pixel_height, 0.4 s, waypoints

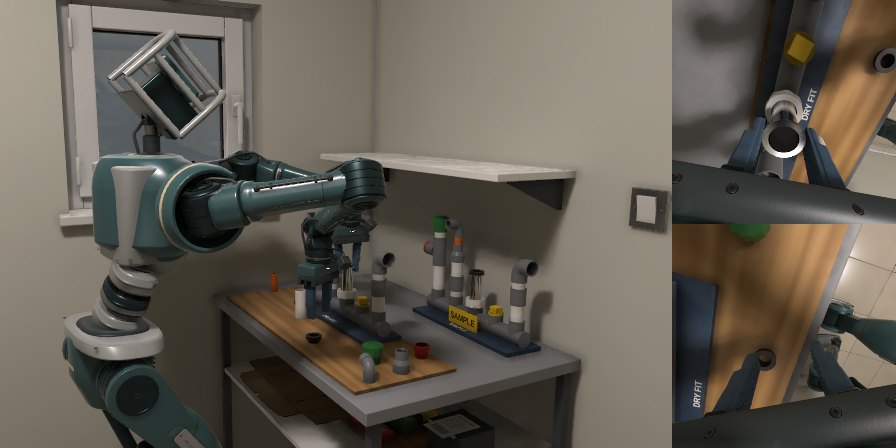R -38 457 1460, 0 100 0, -53 0 -85, 55. L 34 405 1685, -1 100 1, -87 0 -49, 41. Base. Camera 568, 0 17 99, 100 -1 0

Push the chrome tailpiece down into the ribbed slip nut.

R318309112 L346267163500500500527
